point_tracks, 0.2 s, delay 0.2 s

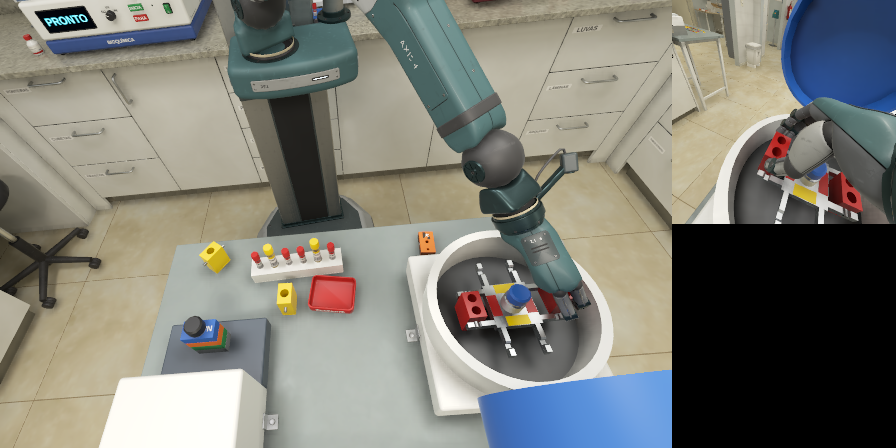R 343 95 513, 56 47 68, 7 79 -60, 39, tips 15 19 124, 24 73 125, 6 74 125. Base. Camera 669, -8 -59 -80
0: (550.7, 253.4, 0.431)
1: (551.3, 268.2, 0.531)
2: (569.9, 303.6, 0.495)
3: (0.015, 0.019, 0.124)
4: (0.024, 0.073, 0.125)
5: (0.006, 0.074, 0.125)
base: (0.000, 0.000, 0.000)

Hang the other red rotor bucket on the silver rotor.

0: (542.4, 265.5, 0.453)
1: (545.8, 281.8, 0.549)
2: (558.8, 307.6, 0.522)
3: (0.016, 0.031, 0.122)
4: (0.023, 0.068, 0.124)
5: (0.006, 0.068, 0.124)
